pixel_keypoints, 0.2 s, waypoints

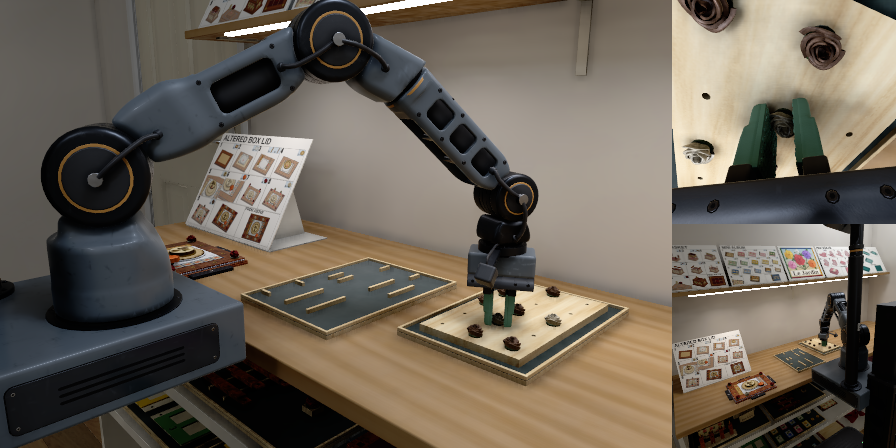R 251 140 851, 1 97 22, -95 -5 29, 17. Base. Camera 1165, -1 -97 -22

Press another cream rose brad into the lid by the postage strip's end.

R663500497671615498649612496
